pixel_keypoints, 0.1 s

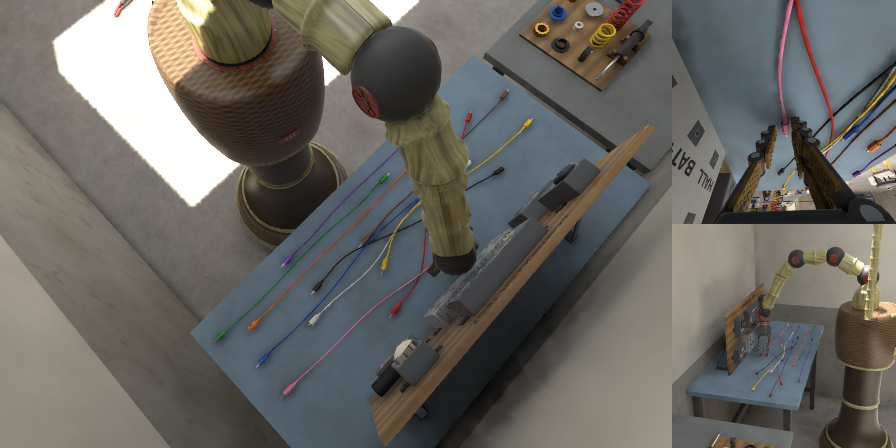R 316 13 1042, 30 -18 94, -82 -54 16, 24. Base. Camera 1046, -4 -27 -96

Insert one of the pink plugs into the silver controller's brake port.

R617520503621508504614503501 B500500500
